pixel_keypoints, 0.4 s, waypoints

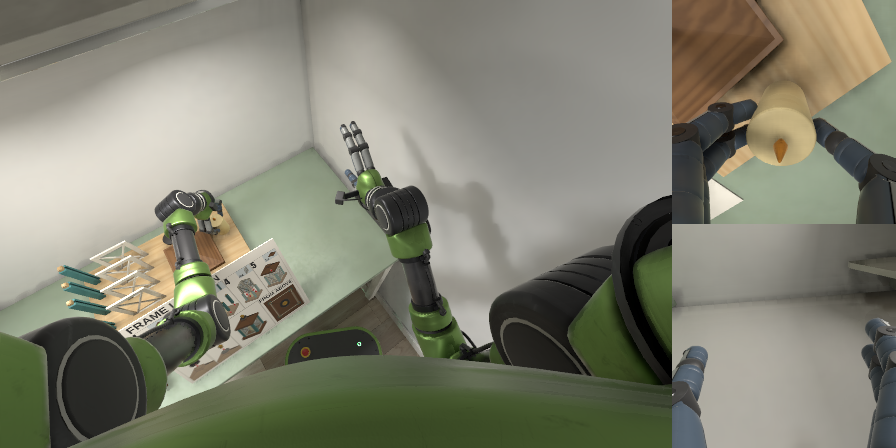R 32 -167 672, -38 -80 47, -3 -50 -87, 126, tips 0 -75 146, 12 74 147, -12 74 147. L -415 -8 983, 0 44 90, 18 -89 43, 42, tips 0 29 145, 12 -30 147, -12 -30 147. Base. Head -8 64. Camera 977, 0 -44 -90

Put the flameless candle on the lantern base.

R534450499t500500500i500500500m500500500 L321501321347516341341537344t500486496i500512497m500512497 B500500500 E500499
